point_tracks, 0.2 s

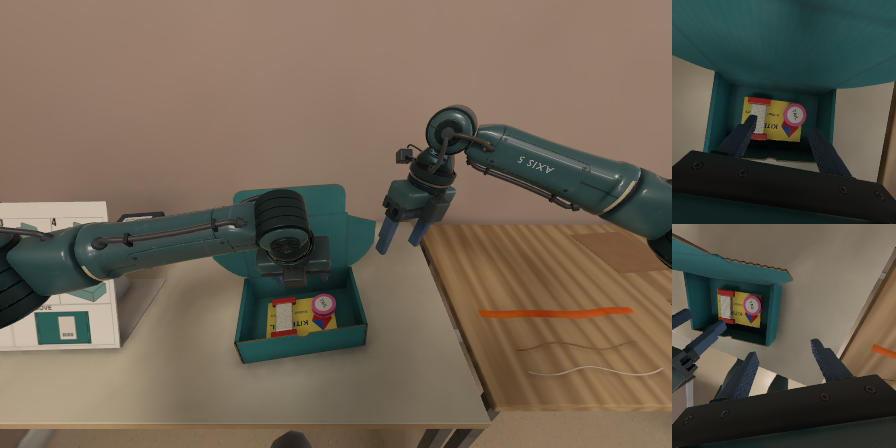R 117 34 488, -22 80 56, 85 -13 52, 73. L -64 98 500, 0 49 87, 100 -5 3, 73. Base. Camera 529, 0 -82 -58
0: (425.0, 184.0, 0.421)
1: (379.3, 245.8, 0.464)
2: (415.8, 237.5, 0.512)
10: (291.9, 249.4, 0.395)
11: (325.6, 273.5, 0.501)
12: (276.6, 276.4, 0.499)
base: (0.000, 0.000, 0.000)

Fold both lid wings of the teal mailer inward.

0: (403.8, 164.2, 0.446)
1: (362.8, 226.5, 0.482)
2: (396.6, 218.1, 0.539)
10: (253.3, 231.0, 0.391)
11: (299.6, 267.1, 0.484)
12: (250.6, 267.1, 0.493)
